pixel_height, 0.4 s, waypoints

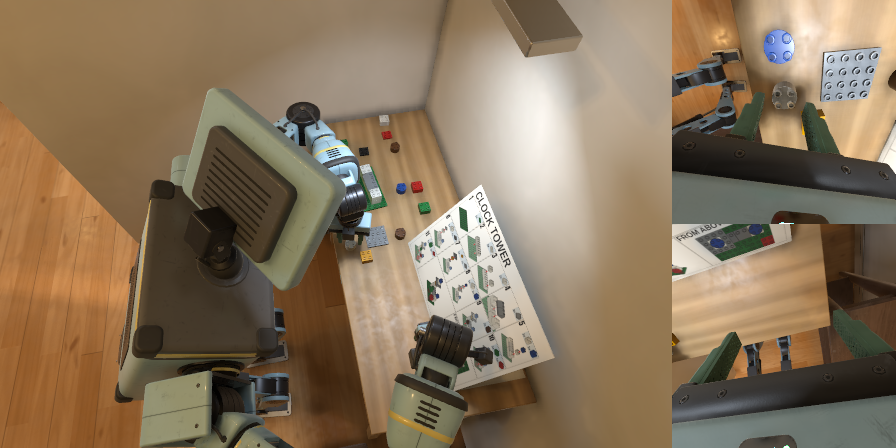R 164 913 176, 0 100 0, 13 0 -99, 110. L 12 1070 559, 1 100 0, 99 -1 -13, 46. Base. Camera 1116, -2 87 50, 100 3 0

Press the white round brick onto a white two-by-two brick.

R425365204500500500500 L349240036500500500500 B500500500
